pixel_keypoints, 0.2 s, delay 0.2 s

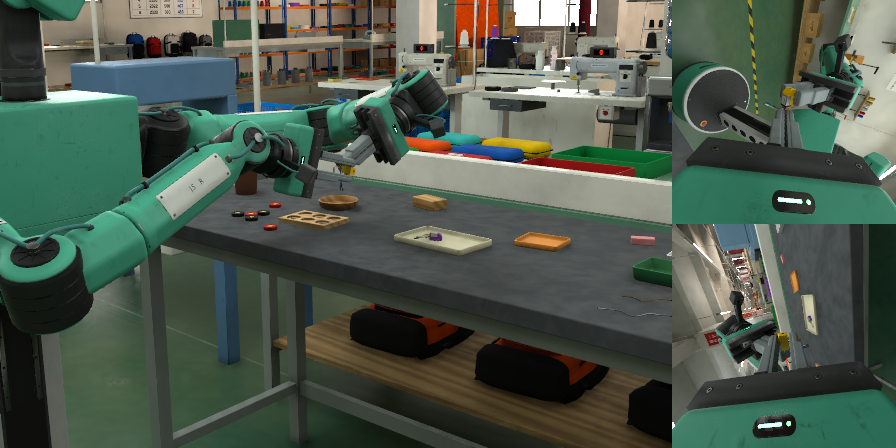R 14 -90 1426, 76 11 64, -20 98 7, 16. L 16 -103 1465, -68 62 -40, -40 -76 -50, 2. Camera 458, -1 -97 -24

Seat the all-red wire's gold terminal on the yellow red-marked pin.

R450401501507409502505427501 L553349501506403501510414499
